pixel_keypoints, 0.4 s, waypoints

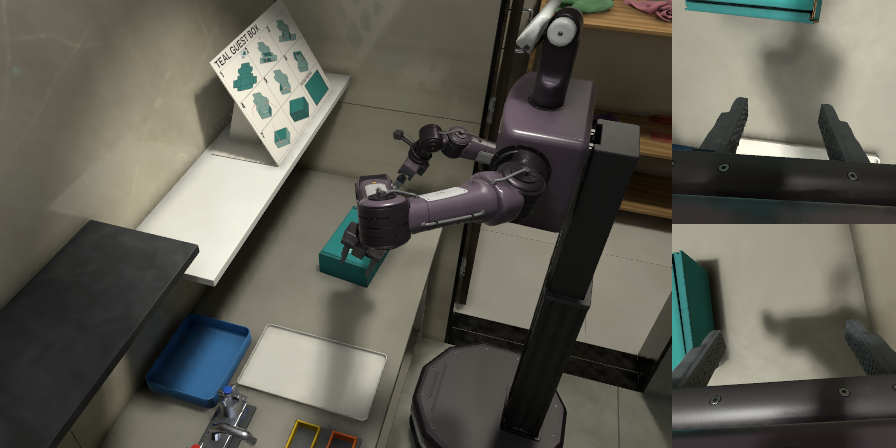R 203 -140 1866, -35 51 78, 46 -64 62, 110. L 54 108 1562, -21 66 72, 87 46 -16, 64. Base. Camera 1276, -2 -75 -66

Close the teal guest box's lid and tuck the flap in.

done
